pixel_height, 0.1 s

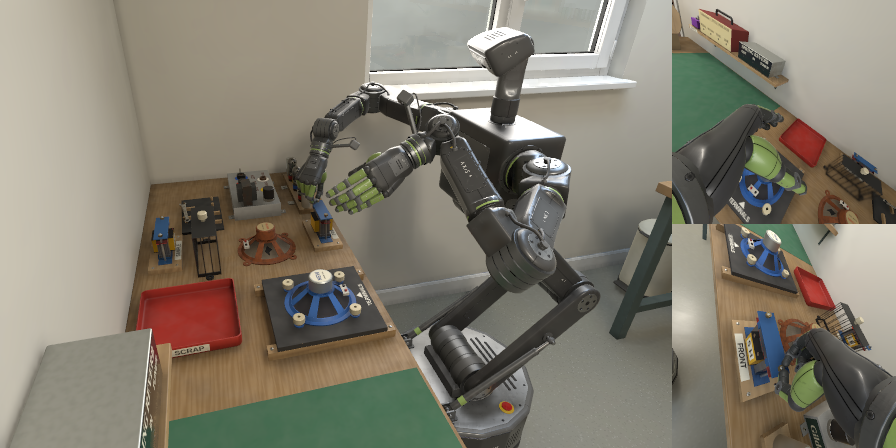R -51 608 1218, 0 100 1, -40 1 -92, 0, tips 17 36 106, 19 56 108, 6 45 63, -10 42 56, -22 41 51. L 22 376 837, -77 56 31, 36 -1 93, 96, tips 15 12 123, 21 -106 124, 4 -106 125, -13 -107 122, -28 -104 102. Base. Camera 698, 1 49 87, 100 -2 0

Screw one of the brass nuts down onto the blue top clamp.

R316201089499536499500t503518488i504481486m500500500r500502499l500500500 L343183322500500500500 B500500500
